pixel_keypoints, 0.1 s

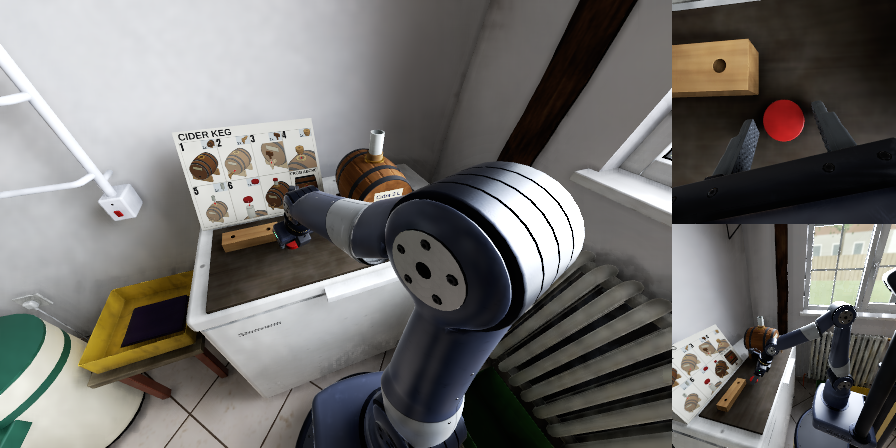R -125 45 653, -27 37 89, 83 -37 41, 60. Base. Head -10 42. Camera 504, 0 -74 -67

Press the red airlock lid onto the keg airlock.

R462502510444532508469516508 B500500500 E500500
